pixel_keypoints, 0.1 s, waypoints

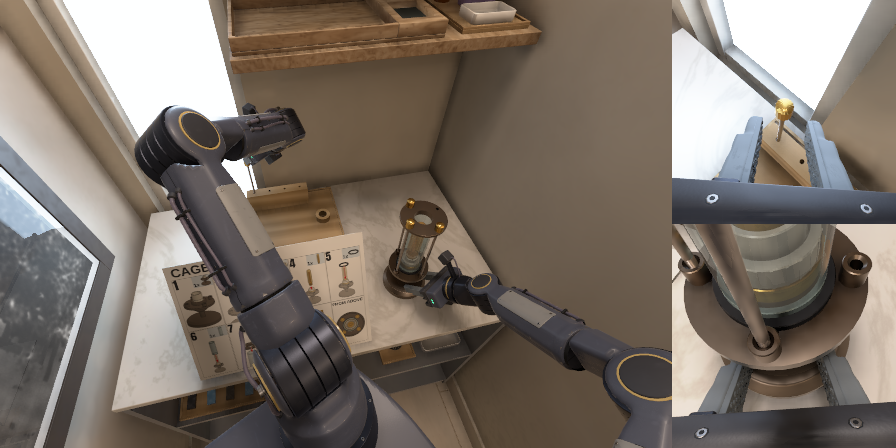R 222 161 874, -48 5 87, 74 -52 43, 50. L -236 -192 896, -56 11 82, 62 -60 50, 33. Base. Head 54 50. Camera 1541, 0 -64 -77

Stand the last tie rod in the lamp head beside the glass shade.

R612595505568600503586575507 L432379511423392509409405509 B500500499 E499500
